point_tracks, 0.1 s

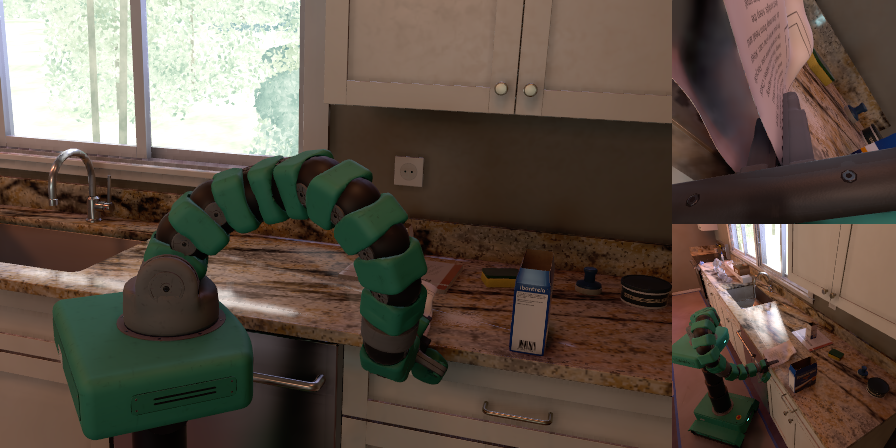R 172 210 1548, 31 -17 93, 44 -84 -30, 2. Camera 619, 3 -97 -26
0: (403.5, 340.1, 1.436)
1: (413.6, 325.9, 1.552)
2: (418.5, 317.7, 1.545)

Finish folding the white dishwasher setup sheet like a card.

0: (404.2, 339.1, 1.435)
1: (414.5, 324.1, 1.550)
2: (419.6, 317.0, 1.544)
